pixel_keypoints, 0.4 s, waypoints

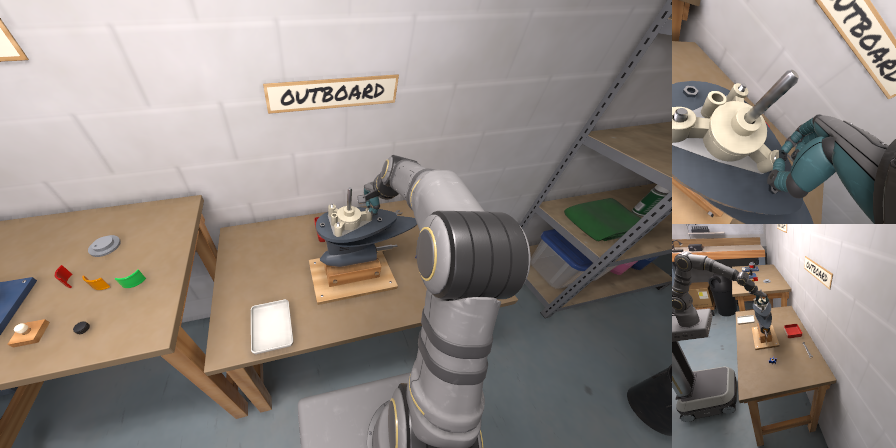R 97 -41 763, 0 72 69, -22 -68 70, 3, tips 14 28 91, 15 51 92, 5 36 62. Base. Head -12 44. Camera 805, 0 -72 -69

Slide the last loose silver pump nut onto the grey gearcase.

R537424500533480504532475496t501502498i501495497m500500497 B500500500 E500500
